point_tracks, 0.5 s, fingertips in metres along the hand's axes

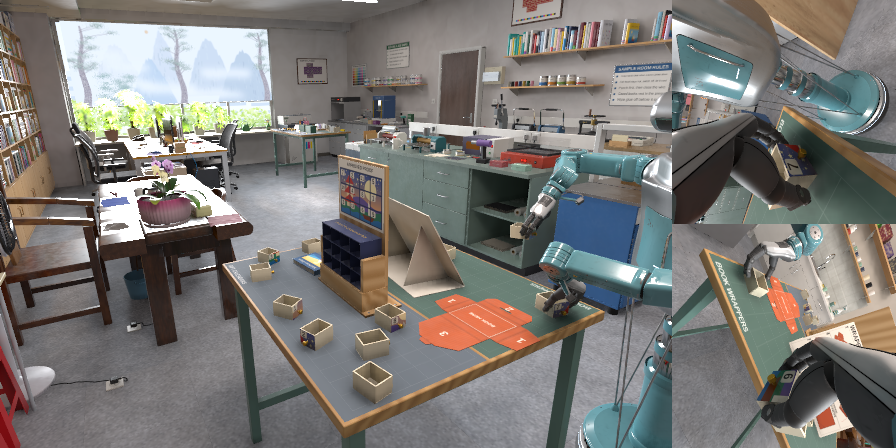R 691 29 1489, -21 83 52, -72 23 -66, 48, tips 15 15 124, 21 78 125, 4 78 125. L 633 231 1190, -11 74 66, -95 12 -30, 65, tips 15 -6 125, 21 -85 126, 4 -86 126. Base. Camera 628, -3 -95 -30
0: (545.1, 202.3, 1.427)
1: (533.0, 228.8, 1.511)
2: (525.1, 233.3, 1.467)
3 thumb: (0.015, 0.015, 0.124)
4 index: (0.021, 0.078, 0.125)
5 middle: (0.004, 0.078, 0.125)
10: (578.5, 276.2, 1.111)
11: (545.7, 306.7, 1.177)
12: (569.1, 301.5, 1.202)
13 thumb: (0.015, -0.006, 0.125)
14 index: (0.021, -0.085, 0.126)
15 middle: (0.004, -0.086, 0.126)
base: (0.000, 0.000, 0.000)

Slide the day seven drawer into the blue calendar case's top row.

0: (545.1, 202.2, 1.427)
1: (532.2, 229.2, 1.507)
2: (525.9, 232.8, 1.471)
3 thumb: (0.017, 0.034, 0.121)
4 index: (0.021, 0.065, 0.123)
5 middle: (0.004, 0.071, 0.123)
10: (577.9, 277.6, 1.114)
11: (546.7, 307.6, 1.181)
12: (567.0, 303.1, 1.203)
13 thumb: (0.016, -0.014, 0.124)
14 index: (0.021, -0.080, 0.126)
15 middle: (0.004, -0.080, 0.126)
